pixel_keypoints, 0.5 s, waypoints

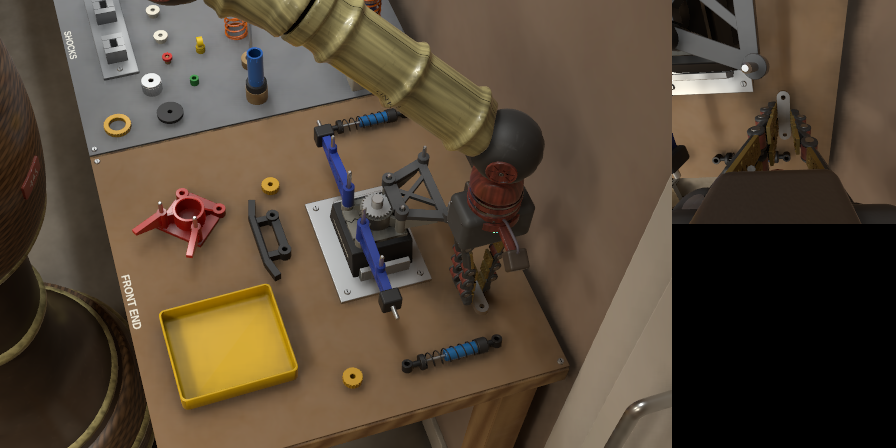R 183 75 1371, -2 58 81, 95 -24 19, 17. Camera 1191, 2 -58 -82

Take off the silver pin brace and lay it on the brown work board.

R648509504625592504646583503
